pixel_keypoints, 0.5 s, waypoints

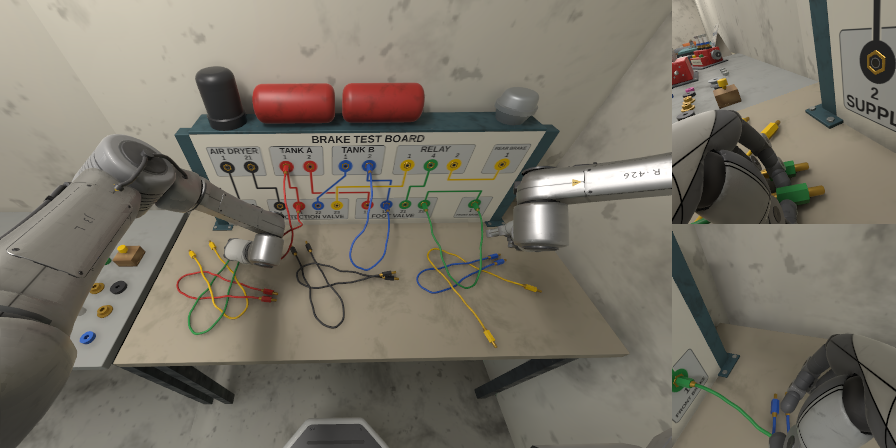R 425 28 670, -18 13 97, 98 11 17, 10, tips 17 32 122, 19 69 124, 7 47 80, -11 43 71. L -299 95 863, -9 30 95, 98 21 3, 1, tips 18 -39 121, 21 -64 123, 7 -47 76, -11 -44 68. Base. Head -1 47. Camera 704, 0 -68 -73

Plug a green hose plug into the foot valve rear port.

R706507499t500500499i500500500m500500500r500500500 L396516461408531466405530467t501494498i499508496m500500495r500499495 B500500500
